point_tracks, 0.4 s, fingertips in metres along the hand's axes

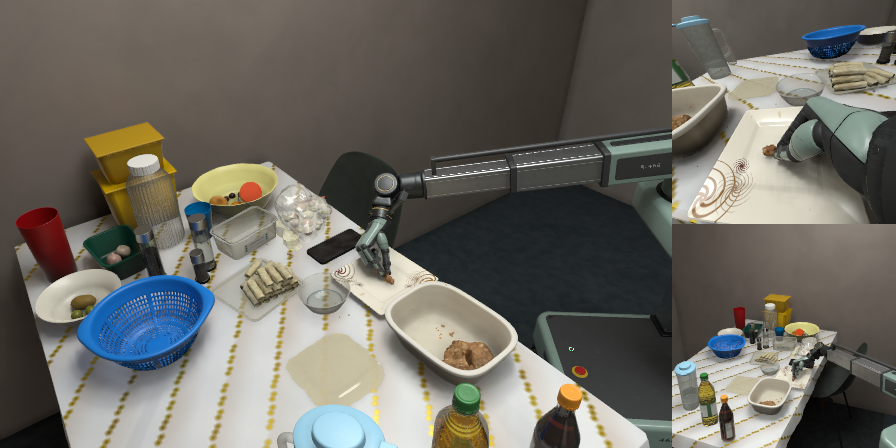R 123 123 1312, 37 92 -9, -87 32 -37, 0, tips 16 38 126, 16 52 126, 6 44 67, -10 41 59. Camera 1614, -5 -83 -56
0: (365.0, 227.5, 1.323)
1: (385.8, 269.0, 1.316)
2: (379.4, 271.7, 1.308)
3 thumb: (0.016, 0.038, 0.126)
4 index: (0.016, 0.052, 0.126)
5 middle: (0.006, 0.044, 0.067)
6 ring: (-0.010, 0.041, 0.059)

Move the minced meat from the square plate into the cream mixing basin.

0: (367.7, 218.0, 1.291)
1: (389.0, 260.4, 1.284)
2: (382.3, 263.2, 1.277)
3 thumb: (0.016, 0.048, 0.123)
4 index: (0.018, 0.044, 0.123)
6 ring: (-0.010, 0.042, 0.060)
